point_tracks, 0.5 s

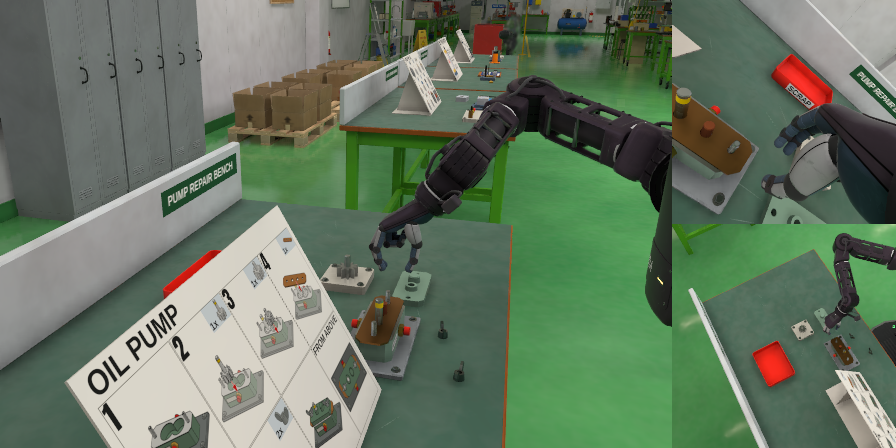R 102 69 1052, -3 96 28, -96 -10 25, 31, tips 13 18 104, 20 61 105, 5 61 105, -9 34 55, -18 33 50. Base. Camera 1375, 1 -94 -34
0: (399.1, 195.0, 1.018)
1: (409.9, 265.3, 1.046)
2: (380.4, 261.8, 1.058)
3: (0.013, 0.018, 0.104)
4: (0.020, 0.061, 0.105)
5: (0.005, 0.061, 0.105)
6: (-0.009, 0.034, 0.055)
7: (-0.018, 0.033, 0.050)
base: (0.000, 0.000, 0.000)

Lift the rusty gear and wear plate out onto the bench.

0: (391.7, 207.3, 0.987)
1: (399.6, 284.0, 0.981)
2: (368.4, 280.1, 0.994)
3: (0.013, 0.017, 0.104)
6: (-0.009, 0.034, 0.056)
7: (-0.018, 0.032, 0.049)
